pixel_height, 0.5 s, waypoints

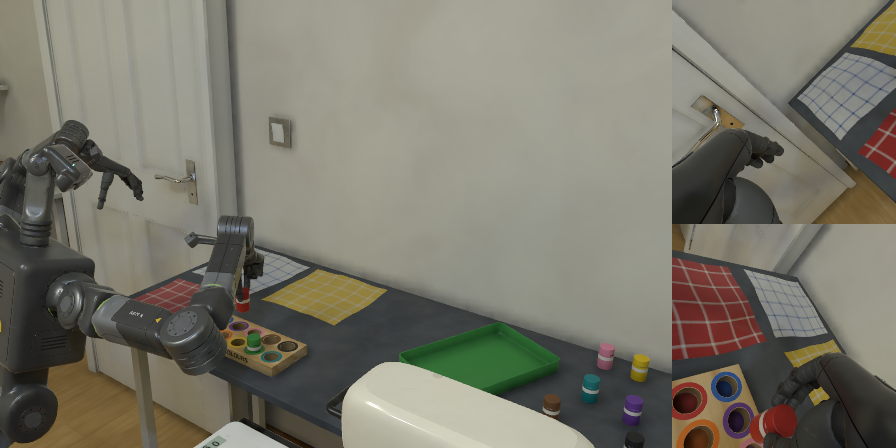R -226 704 1430, 1 100 0, 1 0 100, 24, tips 15 26 124, 24 64 125, 6 66 125, -10 43 56, -22 41 51. L -607 587 1770, 0 100 0, -74 0 -67, 96, tips 15 12 123, 21 -106 124, 4 -106 125, -13 -107 122, -28 -104 102. Base. Camera 831, 0 35 94, 100 0 0

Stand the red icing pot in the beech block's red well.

R209299104499482501486t501517495i499492498m500491497r500500500l501500501 L119200244
